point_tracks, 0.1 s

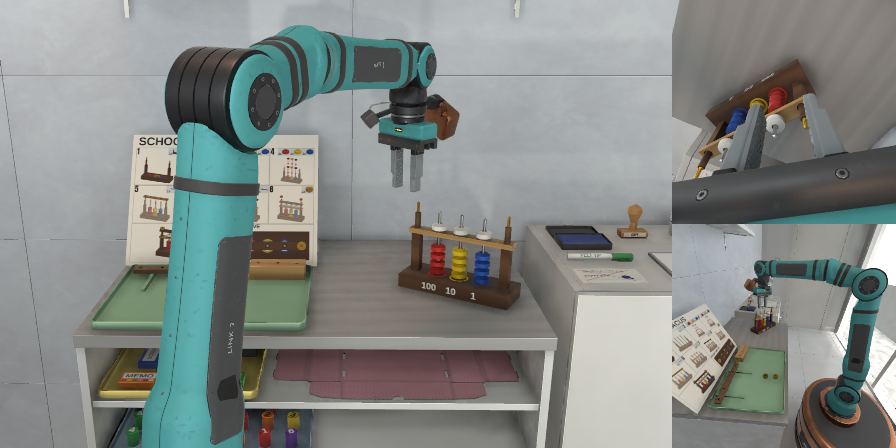R 135 -79 1436, 1 95 31, -66 -23 71, 36. Camera 599, 0 -95 -31
0: (406.7, 120.1, 1.400)
1: (416.0, 184.8, 1.416)
2: (394.8, 179.4, 1.456)

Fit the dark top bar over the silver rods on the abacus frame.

0: (371.4, 129.3, 1.414)
1: (379.5, 193.4, 1.430)
2: (362.0, 187.1, 1.474)
